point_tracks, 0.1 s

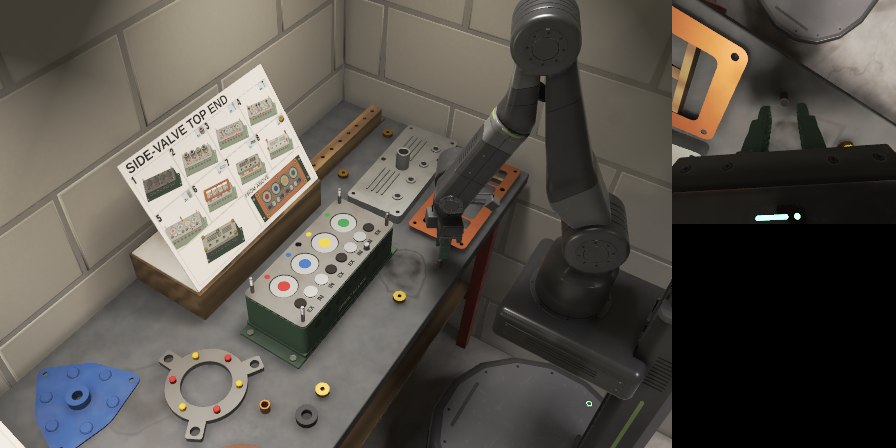R 235 52 1470, 0 70 72, 3 72 -70, 28. Base. Camera 1149, 0 -70 -71
0: (448.0, 207.7, 1.384)
1: (439.6, 238.6, 1.486)
2: (442.7, 254.5, 1.453)
base: (0.000, 0.000, 0.000)

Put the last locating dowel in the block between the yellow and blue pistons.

0: (446.7, 214.1, 1.396)
1: (438.5, 244.2, 1.499)
2: (441.6, 260.1, 1.466)
